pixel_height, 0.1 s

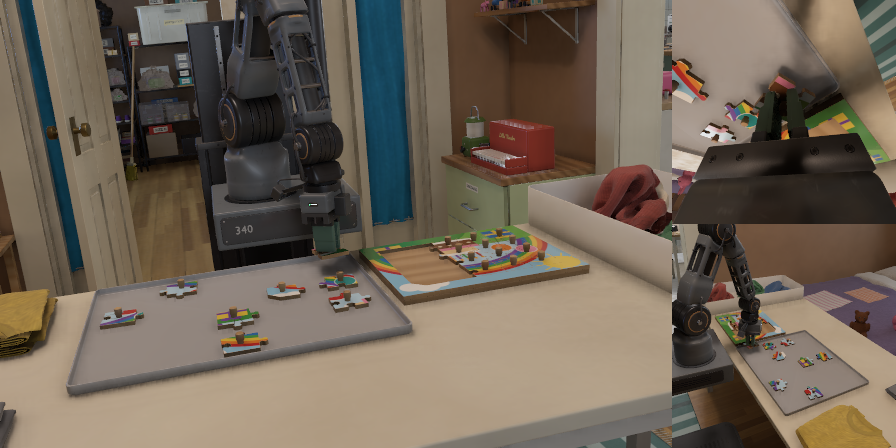R -49 370 1231, 0 100 -1, 35 1 94, 11. Base. Camera 424, -2 26 96, 100 9 0

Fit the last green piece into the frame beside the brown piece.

R339235065501455501489 B500500500
